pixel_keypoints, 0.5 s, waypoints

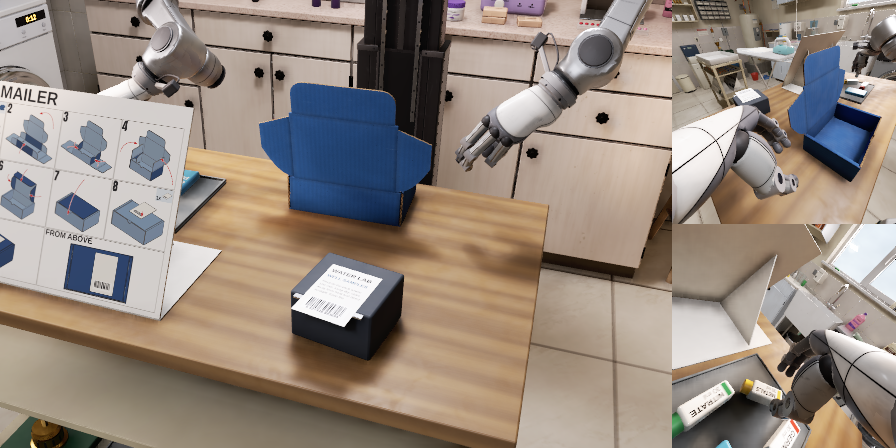R -416 -127 1242, -17 87 46, -97 -6 -24, 42, tips 14 21 134, 25 79 135, 7 80 135, -11 43 71. L 234 -115 1123, -35 55 76, 73 -35 59, 42, tips 14 -22 134, 25 -80 135, 7 -79 135, -10 -44 72. Base. Camera 1410, 1 -86 -51

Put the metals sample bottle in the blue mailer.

R275344525290434524259435517t500501500r500500501 L679322500649388499629403502t500500500r500500500 B500500500
